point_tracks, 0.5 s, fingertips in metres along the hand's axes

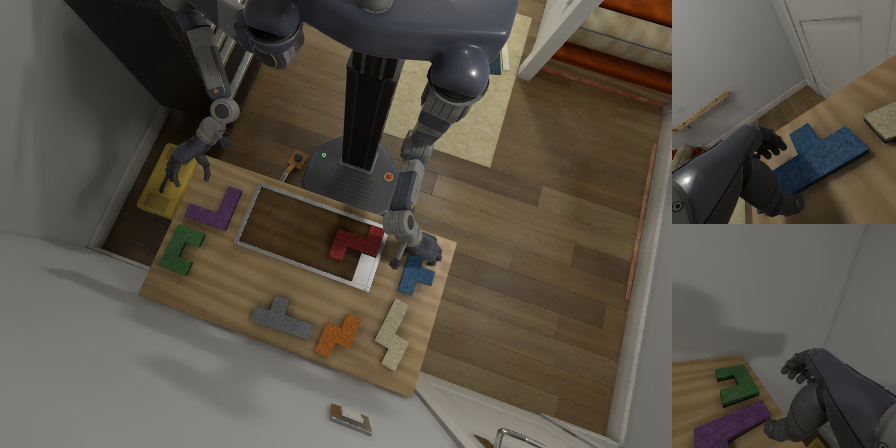R -437 -134 1028, -17 72 67, -87 21 -45, 68, tips 15 5 124, 21 88 126, 4 88 125, -12 88 122, -28 89 109. L 263 108 1095, -3 29 96, -94 -32 7, 67, tips 15 -6 125, 21 -88 126, 4 -88 125, -12 -89 122, -27 -91 109. Base. Camera 1956, 1 -20 -98
0: (186.1, 144.1, 0.948)
1: (206.0, 176.6, 1.048)
2: (175.2, 181.0, 1.009)
3 thumb: (0.015, 0.005, 0.124)
4 index: (0.021, 0.088, 0.126)
5 middle: (0.004, 0.088, 0.125)
6 ring: (-0.012, 0.088, 0.122)
7 little: (-0.028, 0.089, 0.109)
10: (427.5, 248.2, 0.980)
11: (403.6, 252.0, 1.098)
12: (429.6, 260.9, 1.092)
13 thumb: (0.015, -0.006, 0.125)
14 index: (0.021, -0.088, 0.126)
15 middle: (0.004, -0.088, 0.125)
16 ring: (-0.012, -0.089, 0.122)
17 little: (-0.027, -0.091, 0.109)
base: (0.000, 0.000, 0.000)

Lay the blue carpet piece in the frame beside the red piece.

0: (186.1, 144.1, 0.948)
1: (206.0, 176.6, 1.048)
2: (175.2, 181.0, 1.008)
5 middle: (0.004, 0.088, 0.126)
6 ring: (-0.012, 0.089, 0.122)
7 little: (-0.028, 0.091, 0.109)
10: (426.1, 249.2, 1.000)
11: (403.9, 253.2, 1.117)
12: (426.6, 261.1, 1.112)
13 thumb: (0.015, -0.010, 0.125)
14 index: (0.021, -0.082, 0.126)
15 middle: (0.004, -0.081, 0.125)
16 ring: (-0.012, -0.081, 0.122)
17 little: (-0.027, -0.083, 0.109)
